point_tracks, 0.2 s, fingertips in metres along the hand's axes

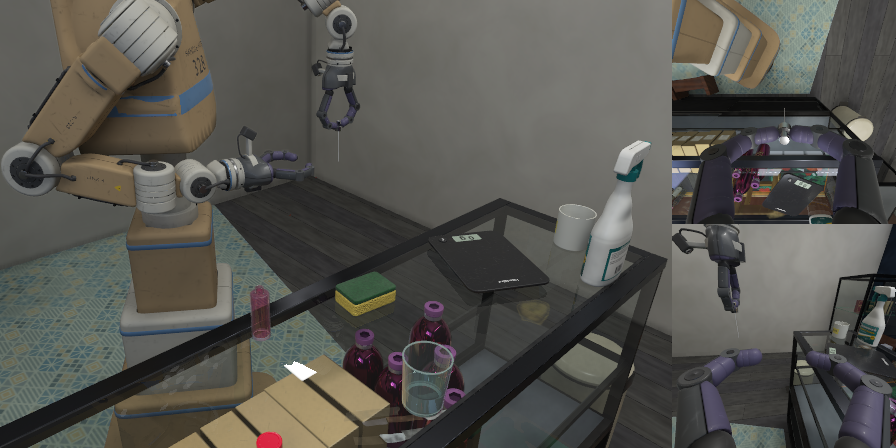R -63 -127 1157, 83 -21 52, 56 38 -74, 46, tips 0 -31 130, 0 31 130. L 5 -221 1324, -2 89 45, 71 -30 64, 10, tips 0 14 130, 0 -13 131. Camera 585, 2 -89 -45
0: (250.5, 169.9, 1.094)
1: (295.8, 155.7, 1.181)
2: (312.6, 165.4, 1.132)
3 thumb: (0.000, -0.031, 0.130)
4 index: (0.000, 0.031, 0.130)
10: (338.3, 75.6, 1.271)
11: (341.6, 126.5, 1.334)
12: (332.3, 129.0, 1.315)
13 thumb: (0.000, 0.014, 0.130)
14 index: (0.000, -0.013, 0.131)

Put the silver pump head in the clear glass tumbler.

0: (259.5, 156.1, 1.130)
1: (299.7, 142.3, 1.222)
2: (318.1, 150.9, 1.175)
3 thumb: (0.000, -0.032, 0.130)
10: (338.3, 75.5, 1.271)
11: (340.1, 126.8, 1.331)
12: (334.0, 128.5, 1.318)
13 thumb: (0.000, 0.006, 0.125)
14 index: (0.000, 0.001, 0.122)
